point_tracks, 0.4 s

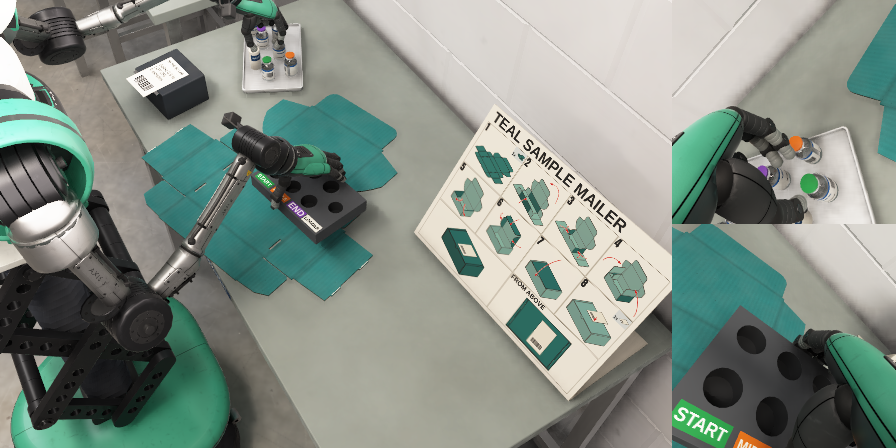R -60 -69 1367, 0 61 79, 76 -52 40, 96, tips 17 -22 117, 21 115 119, 4 114 121, -12 114 118, -28 106 101. L -159 -403 1607, 0 60 80, -94 28 -20, 35, tips 15 -22 125, 24 -72 125, 6 -72 125, -10 -41 66, -21 -39 60. Base. Camera 1947, -1 -61 -79
0: (301.0, 142.4, 1.272)
1: (279.6, 202.1, 1.344)
2: (326.7, 171.7, 1.390)
3: (0.017, -0.022, 0.117)
4: (0.021, 0.115, 0.119)
5: (0.004, 0.114, 0.121)
6: (-0.012, 0.114, 0.118)
7: (-0.028, 0.106, 0.101)
10: (259.4, -2.6, 1.511)
11: (252.1, 45.7, 1.602)
12: (275.8, 40.2, 1.613)
13: (0.015, -0.022, 0.125)
14: (0.024, -0.072, 0.125)
15: (0.006, -0.072, 0.125)
16: (-0.010, -0.041, 0.066)
17: (-0.021, -0.039, 0.060)
base: (0.000, 0.000, 0.000)

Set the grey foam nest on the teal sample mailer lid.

0: (290.8, 103.4, 1.332)
1: (271.8, 163.1, 1.403)
2: (315.4, 133.6, 1.452)
3: (0.013, -0.020, 0.118)
4: (0.021, 0.106, 0.123)
5: (0.004, 0.109, 0.123)
6: (-0.011, 0.111, 0.119)
10: (259.3, -2.7, 1.511)
11: (252.0, 45.7, 1.601)
12: (275.8, 40.1, 1.613)
17: (-0.022, -0.039, 0.059)
